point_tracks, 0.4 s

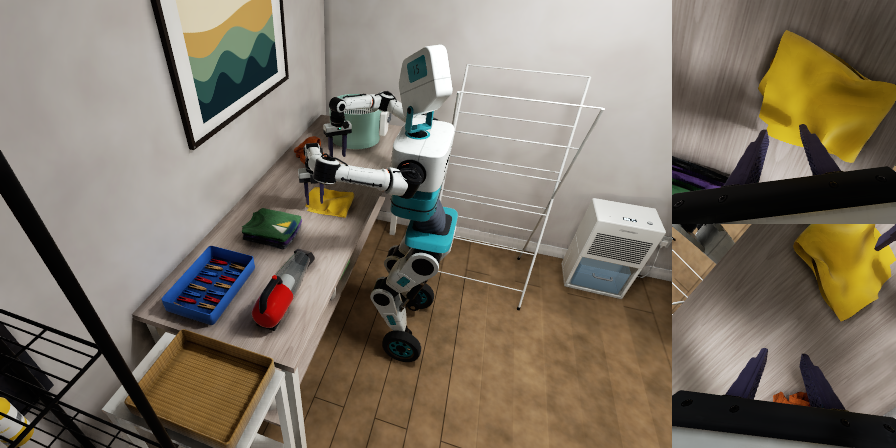R 8 -346 2003, 0 78 62, -95 20 -25, 55. L -98 -107 1841, 1 78 62, 99 -10 11, 52. Base. Camera 1111, 0 -78 -62
0: (336.5, 131.8, 1.929)
1: (343.6, 152.7, 2.013)
2: (329.5, 155.1, 1.994)
10: (312.6, 177.6, 1.766)
11: (321.5, 199.1, 1.845)
12: (305.9, 200.5, 1.837)
base: (0.000, 0.000, 0.000)

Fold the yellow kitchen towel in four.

0: (336.3, 131.8, 1.929)
1: (343.3, 152.7, 2.012)
2: (329.7, 155.1, 1.995)
10: (312.6, 177.7, 1.766)
11: (321.5, 199.2, 1.844)
12: (305.8, 200.5, 1.837)
